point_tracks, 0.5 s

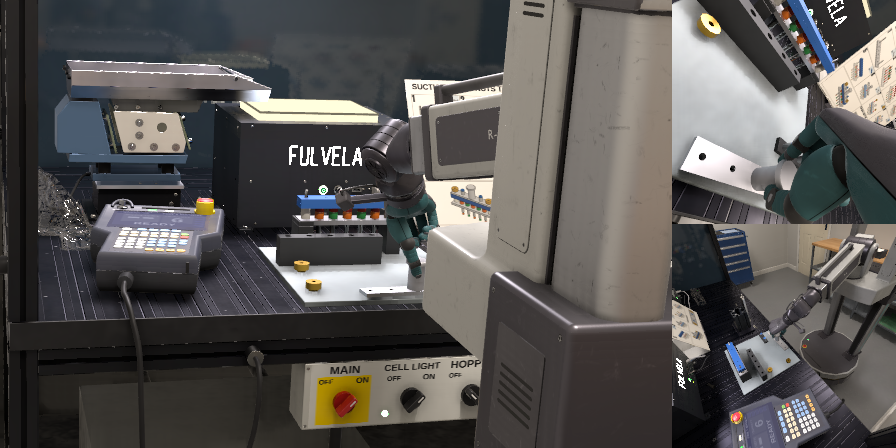R 120 63 1716, 29 93 22, -1 -23 97, 7, tips 15 28 122, 15 67 123, 6 33 80, -9 30 73, -17 30 64. Base. Camera 509, 6 -97 -23
0: (391.9, 190.8, 1.689)
1: (414.4, 266.6, 1.703)
2: (412.9, 261.9, 1.729)
3: (0.015, 0.028, 0.122)
4: (0.015, 0.067, 0.123)
5: (0.006, 0.033, 0.080)
6: (-0.009, 0.030, 0.073)
7: (-0.017, 0.030, 0.064)
base: (0.000, 0.000, 0.000)

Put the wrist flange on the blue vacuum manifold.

0: (385.6, 160.3, 1.703)
1: (407.9, 235.1, 1.720)
2: (407.0, 232.0, 1.740)
3: (0.016, 0.040, 0.118)
4: (0.016, 0.057, 0.121)
5: (0.007, 0.032, 0.073)
6: (-0.009, 0.028, 0.066)
7: (-0.016, 0.030, 0.059)
